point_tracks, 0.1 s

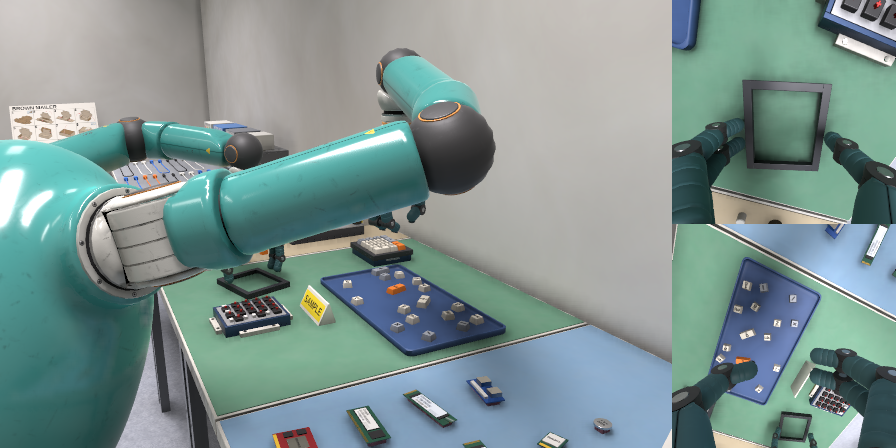R 102 2 924, 2 96 26, -63 22 -75, 51, tips 0 -35 132, 12 33 133, -12 33 133. L -166 90 1157, 3 97 25, -77 19 -61, 87, tips 0 53 146, 12 -51 146, -12 -51 147. Base. Camera 417, -3 -97 -26
0: (399.9, 149.0, 0.893)
1: (411.3, 219.6, 0.951)
2: (386.9, 229.5, 0.898)
3: (0.000, -0.035, 0.132)
4: (0.012, 0.033, 0.133)
5: (-0.012, 0.033, 0.133)
10: (247.1, 209.7, 1.126)
11: (227.7, 275.0, 1.124)
12: (274.0, 262.2, 1.190)
13: (0.000, 0.053, 0.146)
14: (0.012, -0.051, 0.146)
15: (-0.012, -0.051, 0.147)
base: (0.000, 0.000, 0.000)

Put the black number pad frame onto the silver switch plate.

4: (0.012, 0.034, 0.133)
10: (247.5, 214.2, 1.128)
11: (229.1, 279.1, 1.127)
12: (273.3, 266.6, 1.191)
13: (0.000, 0.050, 0.146)
14: (0.012, -0.046, 0.146)
15: (-0.012, -0.047, 0.147)
